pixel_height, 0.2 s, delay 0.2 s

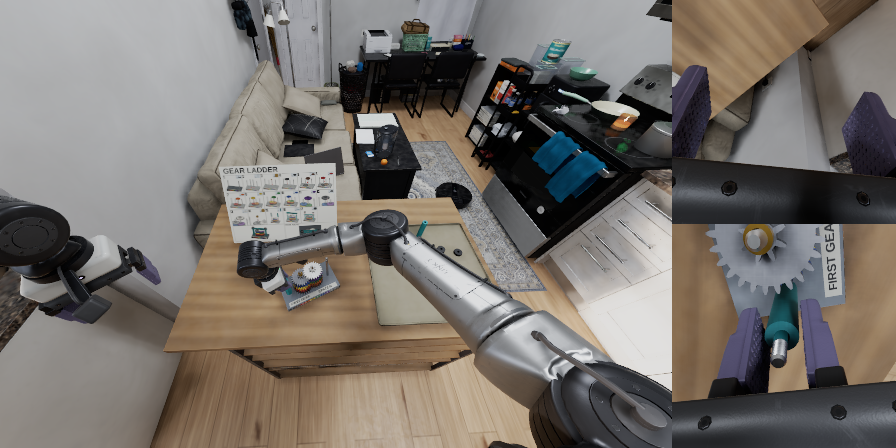R -164 648 309, 23 97 11, 44 0 -90, 25. L -378 374 161, 0 100 0, -77 0 -64, 94. Base. Head -40 50. Camera 750, 0 77 64, 100 0 0

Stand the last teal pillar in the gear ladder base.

R282280111500500500504 E500500
